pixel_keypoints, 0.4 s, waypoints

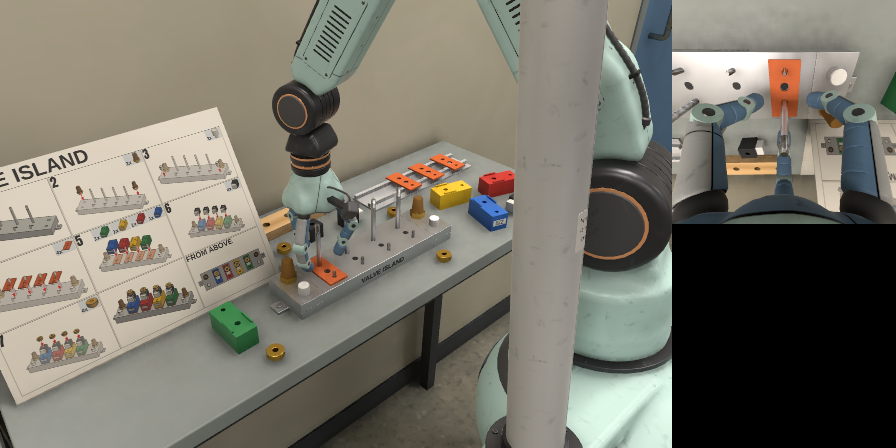R -31 43 909, 4 85 53, -99 12 -11, 55, tips 0 -34 146, 32 19 147, -30 17 146. Base. Camera 586, -3 -84 -54

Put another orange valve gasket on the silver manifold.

R473378455500479457456488458t500500500i497498500m500500500 B500500500
